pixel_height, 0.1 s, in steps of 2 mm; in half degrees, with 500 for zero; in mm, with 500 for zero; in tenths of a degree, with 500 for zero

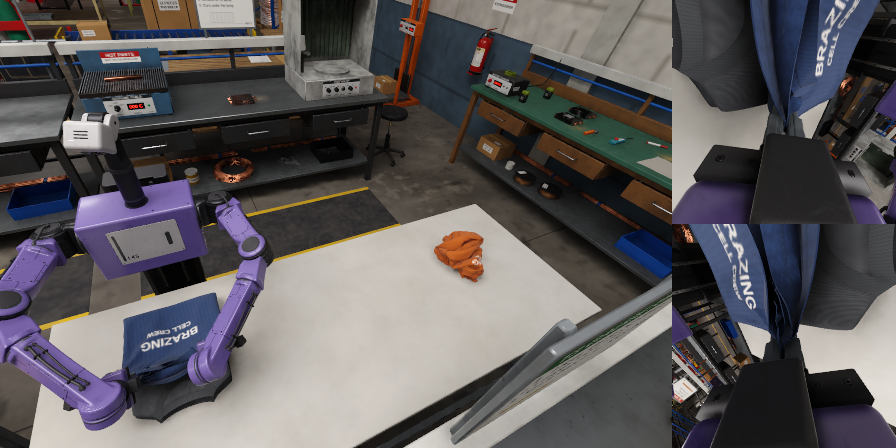R -514 969 369, -26 79 56, 34 62 -71, 9. L -314 969 464, -26 78 56, -33 -62 71, 8. Base. Camera 1909, 5 67 74, 100 -7 0

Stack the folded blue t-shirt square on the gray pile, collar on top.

R132387459503500502495 L213357459503500502498 B500500500
